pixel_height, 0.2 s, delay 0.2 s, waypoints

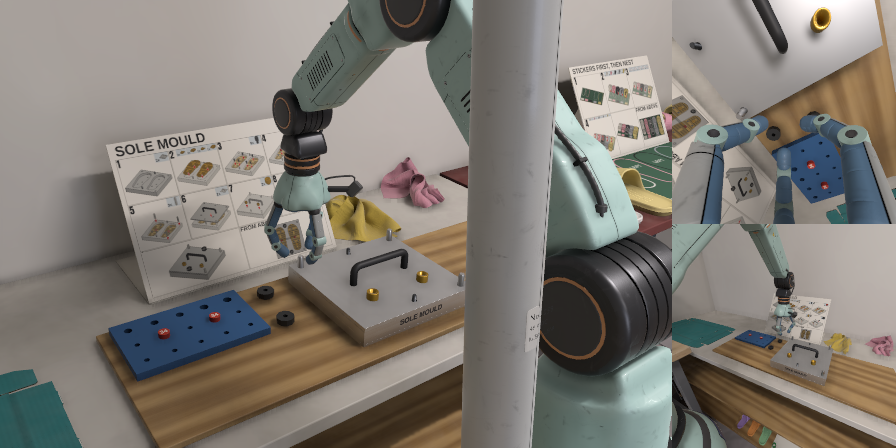R -43 532 983, 0 100 0, -43 0 -90, 42, tips 0 -29 147, 25 15 147, -25 14 146. Base. Camera 657, 1 44 90, 100 -3 0

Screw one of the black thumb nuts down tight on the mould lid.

R266267076500499501501t500500500i500500500m500500500 B500500500
